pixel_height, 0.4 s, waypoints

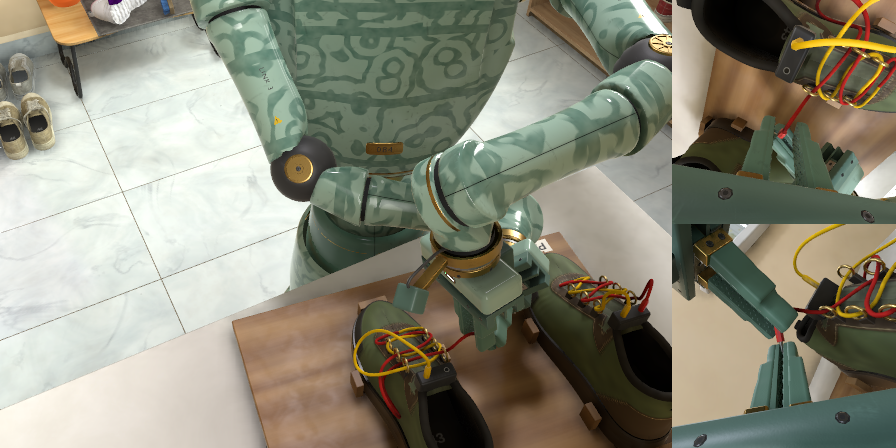R 184 701 444, -26 -13 -96, -69 72 9, 2. L 160 675 434, 21 97 -11, -48 20 85, 19. Base. Camera 862, 0 75 66, 100 -1 0

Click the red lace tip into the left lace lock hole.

R492334161500500500498 L476330187500500500481
